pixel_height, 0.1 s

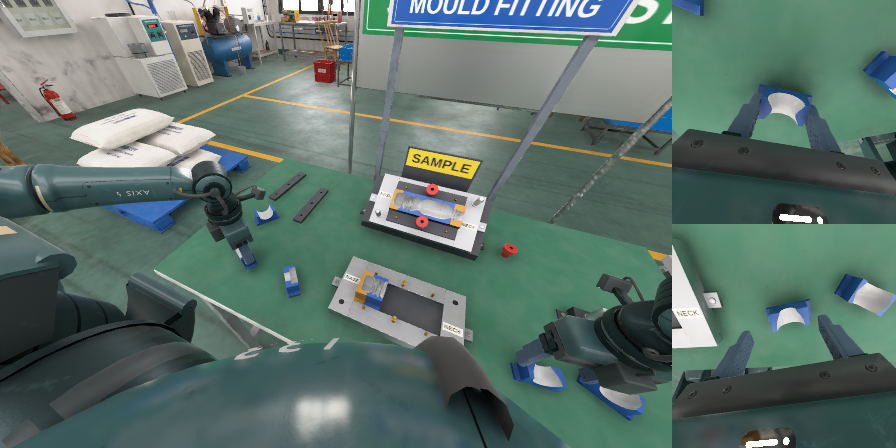R 358 422 89, -1 100 0, 97 1 -26, 84. L -233 452 347, -1 100 0, 61 0 -80, 56. Base. Head 24 46. Camera 496, 0 72 70, 100 0 0

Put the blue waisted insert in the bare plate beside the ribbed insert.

R555365073 L247244074500509500489 B500500500
